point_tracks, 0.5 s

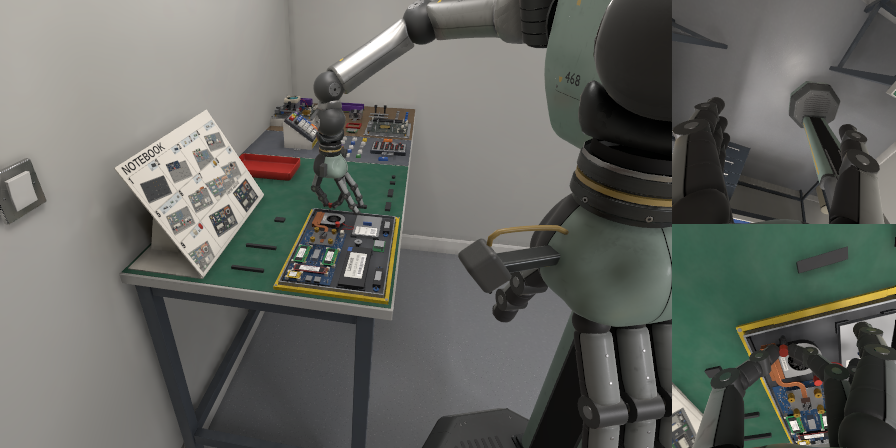R -15 -61 1186, 0 86 52, 93 19 -31, 7, tips 0 -14 144, 23 83 143, 0 11 146, -23 86 142. L 164 112 317, 0 86 52, -16 -51 84, 126, tips 0 76 145, 23 -74 147, 0 -74 147, -23 -74 147. Base. Camera 620, 0 -85 -52
0: (329.3, 161.1, 1.124)
1: (325.0, 200.2, 1.190)
2: (334.1, 201.9, 1.182)
3: (0.000, -0.014, 0.144)
4: (0.023, 0.083, 0.143)
5: (0.000, 0.011, 0.146)
6: (-0.023, 0.086, 0.142)
10: (609.0, 239.3, 0.255)
11: (506.0, 307.2, 0.379)
12: (627.6, 471.9, 0.255)
13: (0.000, 0.076, 0.145)
14: (0.023, -0.074, 0.147)
15: (0.000, -0.074, 0.147)
16: (-0.023, -0.074, 0.147)
base: (0.000, 0.000, 0.000)

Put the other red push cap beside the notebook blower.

0: (329.2, 162.8, 1.127)
1: (326.1, 201.9, 1.192)
2: (332.8, 203.1, 1.186)
3: (0.000, -0.009, 0.143)
5: (0.000, 0.003, 0.143)
6: (-0.023, 0.090, 0.139)
10: (609.0, 239.4, 0.255)
11: (506.0, 307.3, 0.379)
12: (627.6, 472.1, 0.255)
